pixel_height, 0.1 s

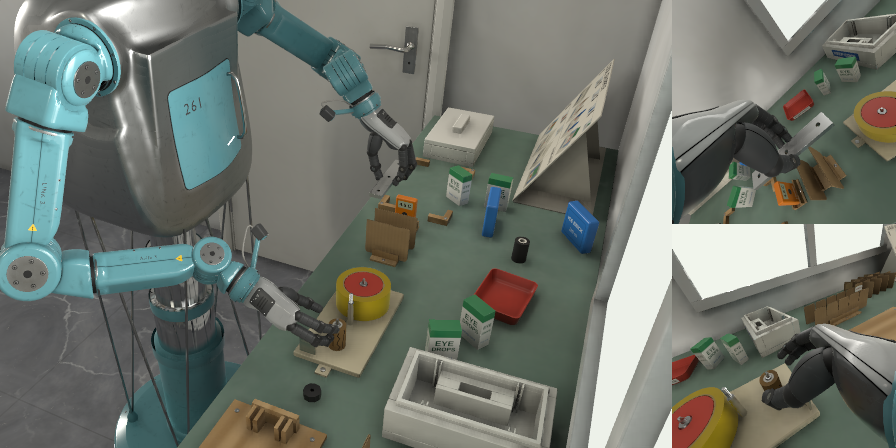R -10 766 841, 76 58 29, 36 0 -93, 53, tips 15 12 125, 24 80 125, 6 81 125. L 117 638 1131, 0 100 0, -92 0 40, 21, tips 15 -29 124, 21 -65 126, 4 -66 125. Base. Camera 846, 1 56 83, 100 -2 0

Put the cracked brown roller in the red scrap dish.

R329324064500500500493t500504500i500495500m500495500 L387175208500500500485t501488497i500508498m500504499 B500500500
